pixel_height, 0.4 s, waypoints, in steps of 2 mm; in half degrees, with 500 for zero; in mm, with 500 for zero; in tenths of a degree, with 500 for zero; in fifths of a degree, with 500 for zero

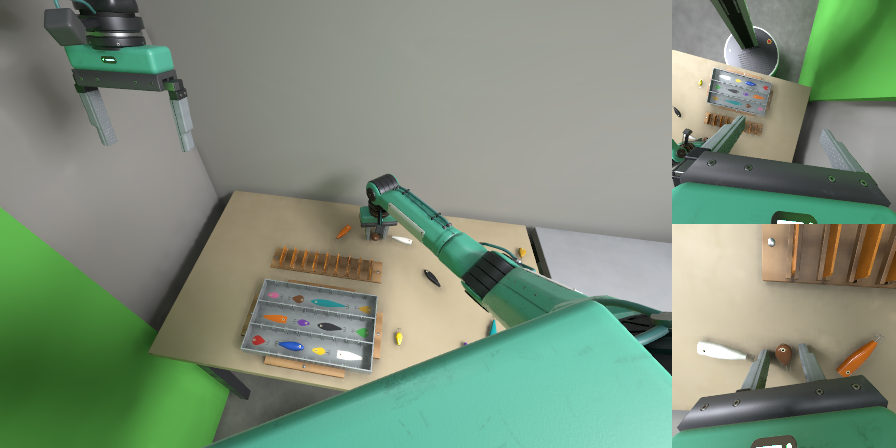R 130 792 600, 1 100 0, -100 1 -7, 43. L -281 269 384, -5 96 -28, -100 -3 9, 110. Base. Head -19 50. Camera 1648, 0 77 63, 100 0 0

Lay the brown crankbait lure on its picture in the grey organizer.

R375235427500500500479 L146138690 B500500500
